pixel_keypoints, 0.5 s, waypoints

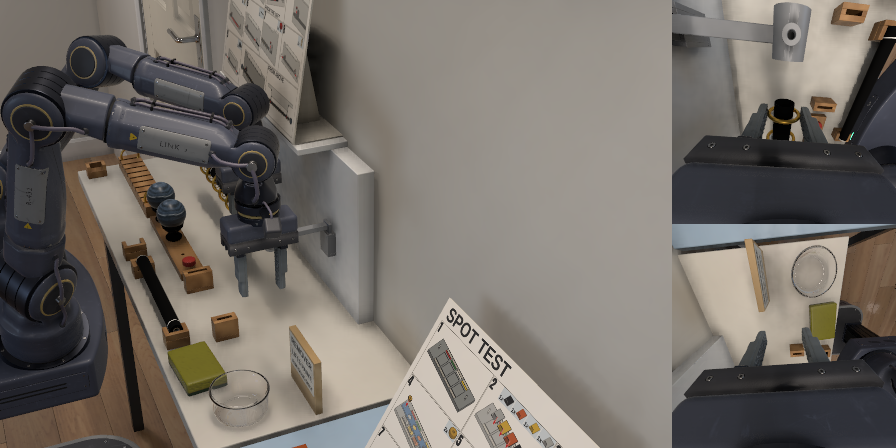R -117 94 1467, 1 88 47, -92 19 -34, 50. L -158 -10 1732, 0 87 49, -92 19 -34, 46. Base. Camera 954, -2 -88 -47

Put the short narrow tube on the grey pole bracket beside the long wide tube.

R422487500446580500404594500 L411404500394497499435484502 B500500500
